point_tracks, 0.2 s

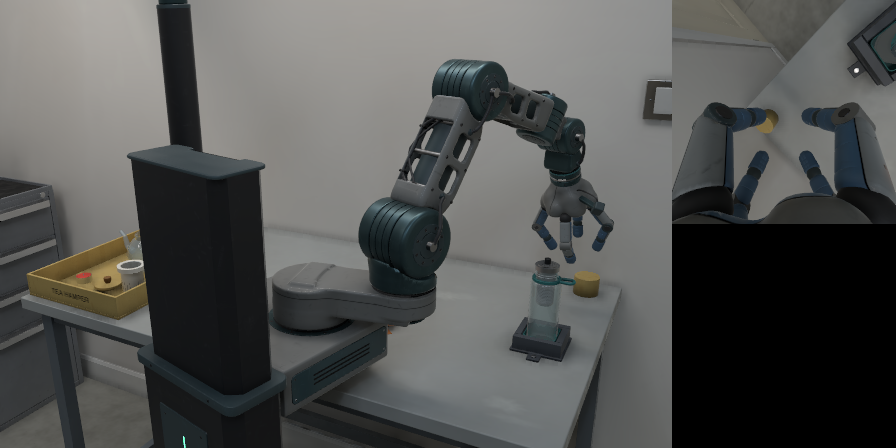R 506 41 1402, 28 82 50, -86 -1 51, 70, tips 0 -44 157, 44 0 157, 0 44 157, -44 0 157. Base. Camera 650, -2 -95 -31
0: (567.1, 194.8, 1.342)
1: (595.6, 242.8, 1.379)
2: (551.4, 241.7, 1.425)
3: (0.000, -0.044, 0.157)
4: (0.044, 0.000, 0.157)
5: (0.000, 0.044, 0.157)
6: (-0.044, 0.000, 0.157)
base: (0.000, 0.000, 0.000)

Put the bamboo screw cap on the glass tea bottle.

0: (571.8, 200.1, 1.376)
1: (600.2, 243.6, 1.420)
2: (556.6, 246.9, 1.455)
6: (-0.045, 0.000, 0.157)
